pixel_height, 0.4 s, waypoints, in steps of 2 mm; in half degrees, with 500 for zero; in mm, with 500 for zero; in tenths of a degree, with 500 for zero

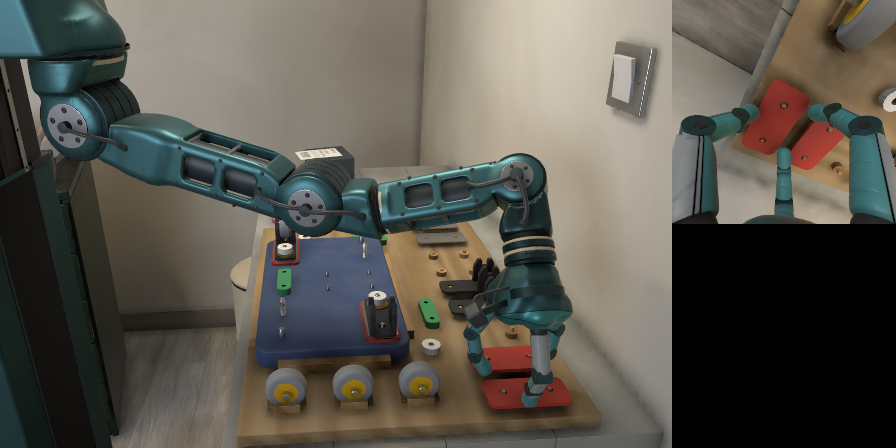R 227 474 606, 0 100 0, -6 0 100, 65, tips 0 -41 152, 35 20 152, -35 20 152. Base. Camera 1323, -1 40 92, 100 1 0

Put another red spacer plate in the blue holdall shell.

R517376422t500500500i500500500m500500500 B500500500
